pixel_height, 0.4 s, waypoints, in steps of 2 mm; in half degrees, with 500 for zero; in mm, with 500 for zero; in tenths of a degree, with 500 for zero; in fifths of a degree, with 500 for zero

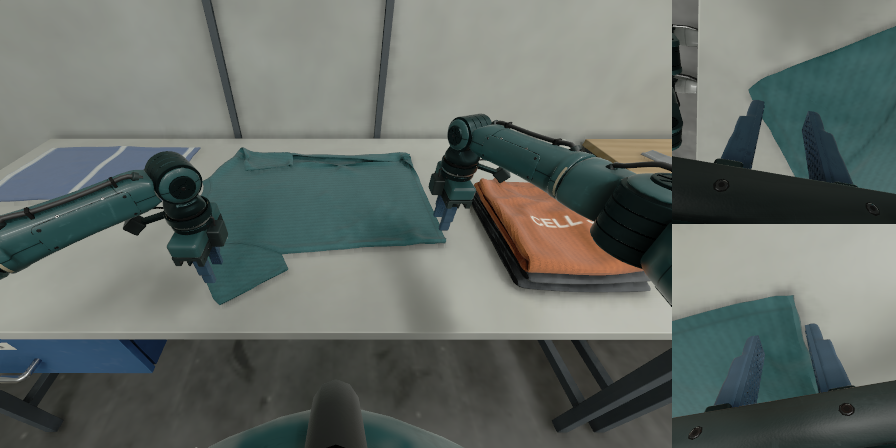R 244 444 513, -1 100 0, 1 0 -100, 37. L -238 442 365, -2 100 2, 0 -2 100, 35. Base. Head 0 42. Camera 1334, 0 67 74, 100 0 0

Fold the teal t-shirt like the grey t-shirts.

R434219438500500500500 L217272439499500500500 B500500500 E500499
